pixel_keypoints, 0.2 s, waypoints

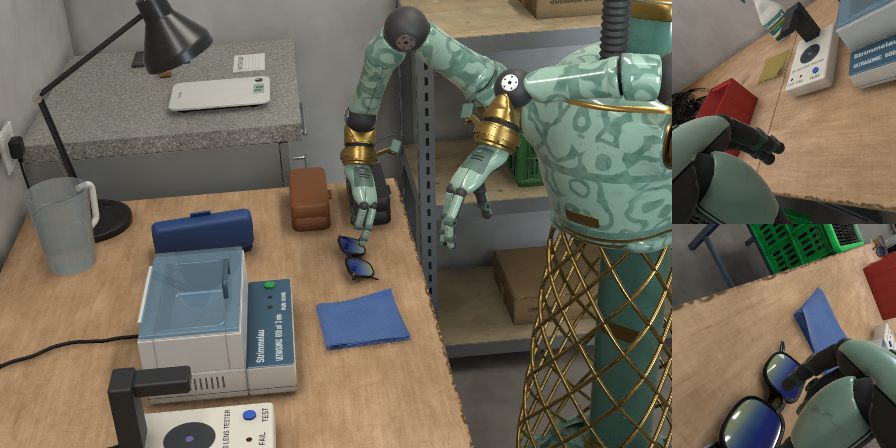R 40 11 1737, -19 85 49, 17 52 -84, 42, tips 13 2 105, 13 76 105, 5 36 62. L 184 3 1365, 7 88 47, 66 -39 65, 81, tips 13 10 103, 18 -89 104, 3 -89 105. Camera 867, -6 -88 -47

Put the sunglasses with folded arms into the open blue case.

R535420502518497499524521502t500500500i500500500m500500500 L629385500649481500608523500
